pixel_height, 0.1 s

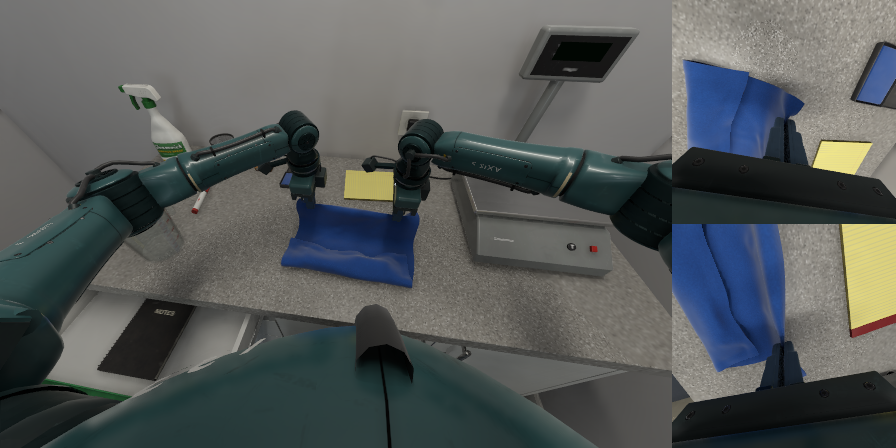R 149 421 410, 1 99 14, 16 -14 98, 4. L -65 428 460, 2 99 14, 15 -14 98, 4. Base. Head 8 48. Camera 669, 0 74 67, 100 0 0

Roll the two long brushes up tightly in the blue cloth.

R399218279490501501500 L305202275493500501499 B500500500 E501500
